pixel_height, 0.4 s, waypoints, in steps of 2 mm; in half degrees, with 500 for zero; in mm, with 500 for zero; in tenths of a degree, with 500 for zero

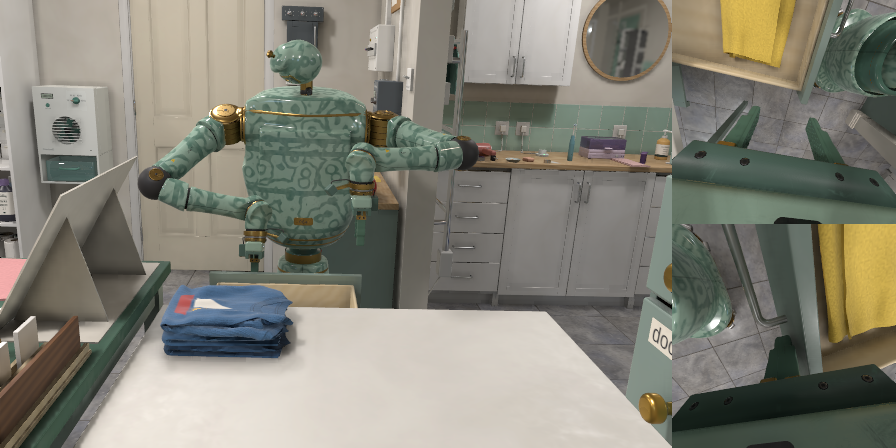R -214 615 1564, 1 96 -28, 5 -28 -96, 0. L 79 446 1501, 1 100 1, -3 -1 100, 65. Base. Camera 1346, 1 26 96, 100 -3 0

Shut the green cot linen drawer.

R252287365491500499501 L358236450 B500500500
